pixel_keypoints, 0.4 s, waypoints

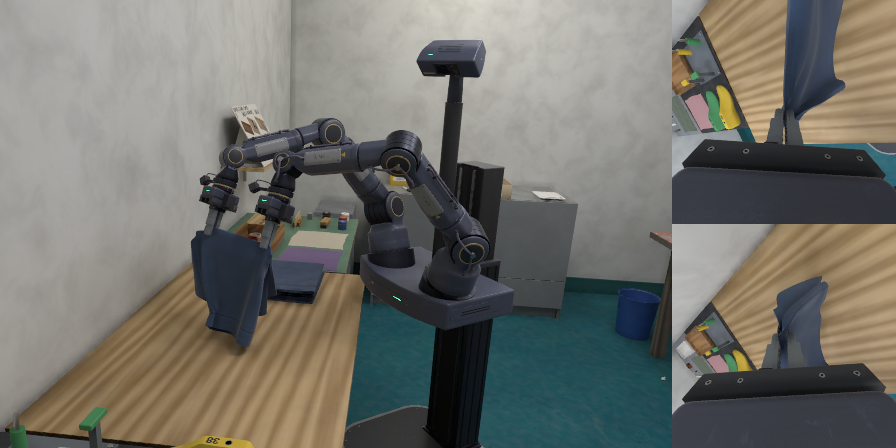R -357 22 1474, -26 96 -11, 47 22 86, 9. L -186 54 1370, -26 96 -11, 47 22 86, 3. Base. Camera 716, 4 -96 -26

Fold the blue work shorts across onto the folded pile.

R375452496362510489366513485 L438464518430529512425525506
